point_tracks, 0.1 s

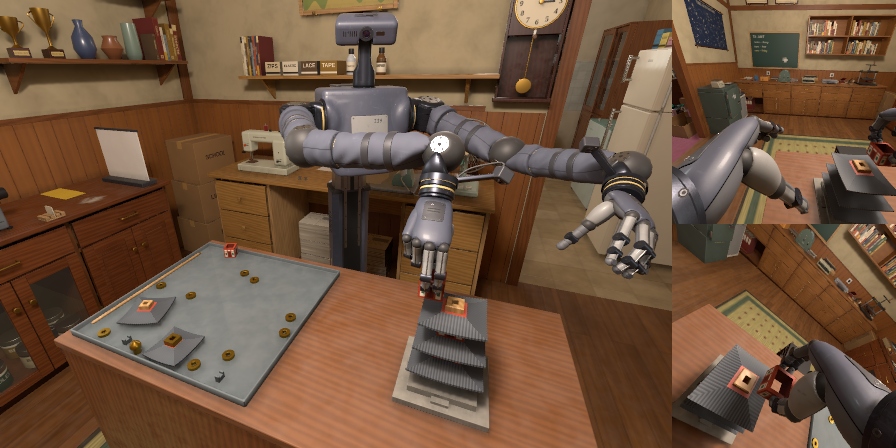R 170 94 583, 1 90 43, -35 41 -84, 37, tips 15 20 124, 24 72 125, 6 72 125, -10 42 56, -22 42 51. L 424 47 563, -66 74 11, -1 -16 99, 96, tips 15 12 123, 21 -106 124, 4 -106 125, -13 -107 122, -28 -104 102. Base. Camera 580, -1 -91 -42
0: (440.5, 213.9, 0.531)
1: (433.7, 268.1, 0.607)
2: (430.1, 285.7, 0.559)
3: (0.015, 0.020, 0.124)
4: (0.024, 0.072, 0.125)
5: (0.006, 0.072, 0.125)
6: (-0.010, 0.042, 0.056)
7: (-0.022, 0.042, 0.051)
10: (640.2, 197.5, 0.549)
11: (562.6, 243.5, 0.620)
12: (614.7, 260.2, 0.505)
13: (0.015, 0.012, 0.123)
14: (0.021, -0.106, 0.124)
15: (0.004, -0.106, 0.125)
16: (-0.013, -0.107, 0.122)
17: (-0.028, -0.104, 0.102)
base: (0.000, 0.000, 0.000)

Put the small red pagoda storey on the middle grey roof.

0: (461.7, 216.5, 0.526)
1: (452.6, 273.6, 0.595)
2: (450.6, 286.6, 0.560)
3: (0.016, 0.041, 0.119)
4: (0.023, 0.061, 0.123)
5: (0.006, 0.061, 0.122)
6: (-0.010, 0.043, 0.056)
10: (639.9, 197.3, 0.549)
11: (562.3, 243.3, 0.620)
12: (614.3, 259.9, 0.505)
